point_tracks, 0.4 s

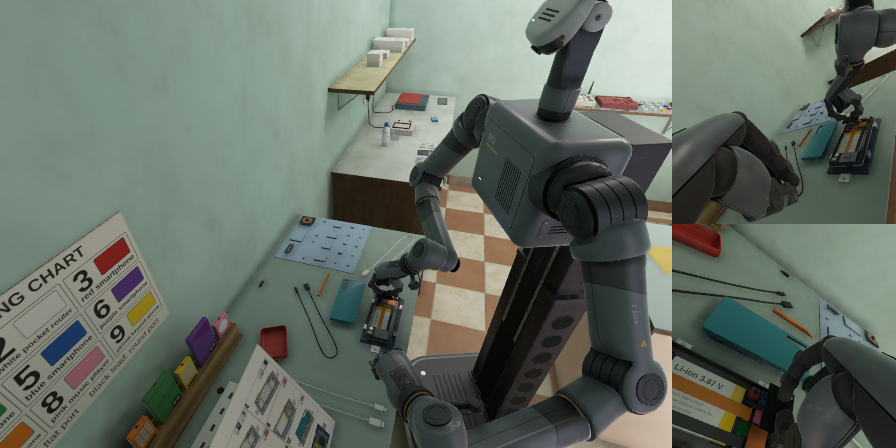R 151 214 1081, 3 80 60, -88 -27 40, 1, tips 17 34 108, 25 58 109, 6 45 64, -13 42 57. L 119 317 749, -7 47 88, 40 82 -40, 0, tips 16 -41 123, 24 -52 125, 6 -50 124, -13 -52 121. Base. Camera 1687, -3 -80 -60
0: (386.3, 264.2, 1.008)
1: (387.1, 293.6, 1.077)
2: (380.7, 291.2, 1.085)
3: (0.017, 0.034, 0.108)
4: (0.025, 0.058, 0.109)
5: (0.006, 0.045, 0.064)
6: (-0.013, 0.042, 0.057)
10: (404.6, 365.3, 0.643)
11: (392.7, 376.0, 0.745)
12: (388.4, 366.7, 0.753)
13: (0.016, -0.041, 0.123)
14: (0.024, -0.052, 0.125)
15: (0.006, -0.050, 0.124)
16: (-0.013, -0.052, 0.121)
base: (0.000, 0.000, 0.000)

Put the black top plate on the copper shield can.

0: (392.0, 270.7, 1.001)
1: (392.5, 299.8, 1.070)
2: (386.4, 297.5, 1.078)
3: (0.018, 0.039, 0.105)
4: (0.025, 0.053, 0.106)
10: (404.5, 365.2, 0.643)
11: (392.7, 376.0, 0.745)
12: (388.4, 366.6, 0.753)
13: (0.016, -0.043, 0.122)
14: (0.024, -0.050, 0.124)
